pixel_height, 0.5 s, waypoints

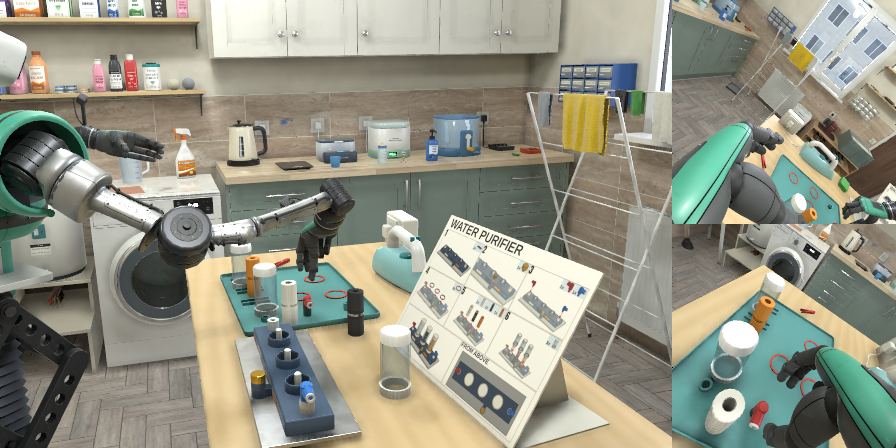R -73 452 1360, -13 99 -3, -30 -1 95, 50, tips 15 14 124, 24 79 125, 6 79 125, -10 40 66, -22 40 59. L -530 205 1693, 79 27 -55, -55 -8 -83, 96, tips 15 12 123, 21 -106 124, 4 -106 125, -13 -107 122, -28 -104 102. Base. Camera 570, 0 24 97, 100 2 0

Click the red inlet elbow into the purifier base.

R308297052500500500491t500505500i500495500m500495500r500501499l500500500 B500500500
